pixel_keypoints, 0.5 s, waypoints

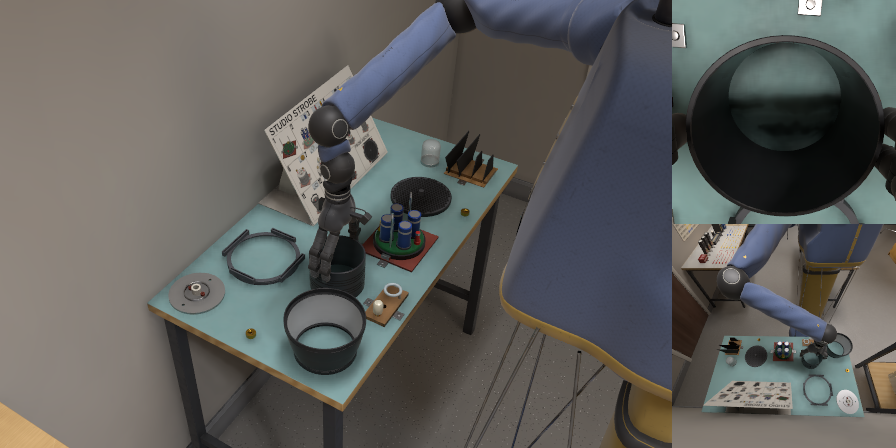R 4 73 1783, 0 76 65, -53 55 -65, 136, tips 0 -79 177, 15 78 178, -15 80 178. Base. Camera 2070, 0 -76 -65

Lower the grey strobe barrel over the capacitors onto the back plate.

R501483499515516495486564502t500539502i500468502m500467502 B500500500
